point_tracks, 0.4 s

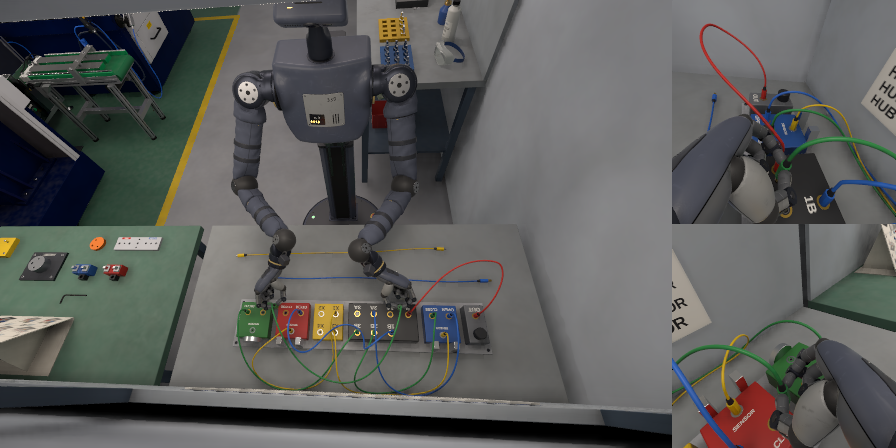R -195 268 961, 31 91 28, -92 36 -16, 2, tips 18 34 107, 18 57 108, 7 45 63, -10 43 55, -22 42 51. L 197 262 918, 11 97 21, -99 10 7, 2, tips 17 -34 107, 18 -57 109, 7 -46 62, -10 -43 55, -22 -42 50. Base. Camera 1053, -8 -49 -87
0: (260.4, 274.4, 0.927)
1: (277.8, 305.1, 0.963)
2: (271.2, 307.9, 0.959)
3: (0.018, 0.034, 0.107)
4: (0.018, 0.057, 0.108)
5: (0.007, 0.045, 0.063)
6: (-0.010, 0.043, 0.055)
7: (-0.022, 0.042, 0.051)
10: (396.5, 271.7, 0.892)
11: (395.5, 308.5, 0.918)
12: (402.8, 308.0, 0.917)
13: (0.017, -0.034, 0.107)
14: (0.018, -0.057, 0.109)
15: (0.007, -0.046, 0.062)
16: (-0.010, -0.043, 0.055)
17: (-0.022, -0.042, 0.050)
base: (0.000, 0.000, 0.000)

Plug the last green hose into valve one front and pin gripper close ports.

0: (268.1, 279.0, 0.939)
1: (284.6, 309.3, 0.975)
2: (278.7, 311.7, 0.972)
3: (0.019, 0.043, 0.103)
4: (0.021, 0.048, 0.103)
7: (-0.021, 0.041, 0.051)
10: (389.0, 277.6, 0.907)
11: (388.5, 313.7, 0.933)
12: (395.0, 313.2, 0.932)
13: (0.018, -0.044, 0.102)
14: (0.020, -0.047, 0.102)
17: (-0.021, -0.041, 0.051)
